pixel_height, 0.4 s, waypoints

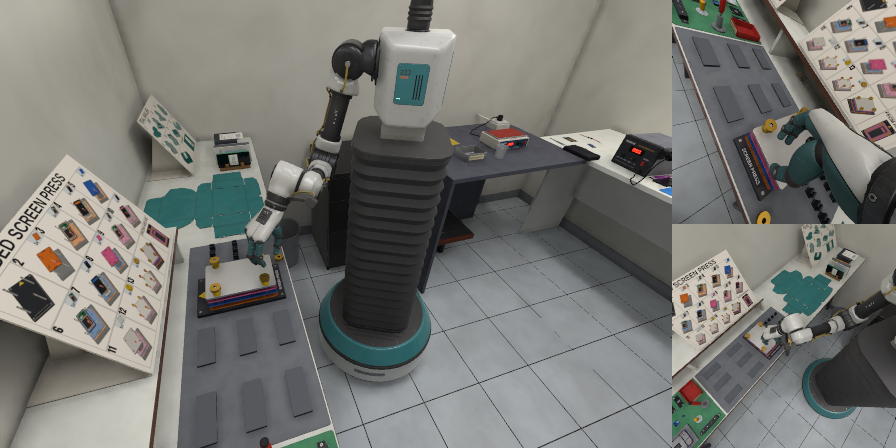R -169 592 639, 0 100 0, -60 0 -80, 38, tips 15 20 124, 24 74 125, 6 73 125, -10 40 65, -21 39 59. Base. Camera 702, 2 60 80, 100 -3 0

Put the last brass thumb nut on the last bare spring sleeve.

R275240086500548499499t500500500i500500500m500500500r500500501l501500500 B500500500
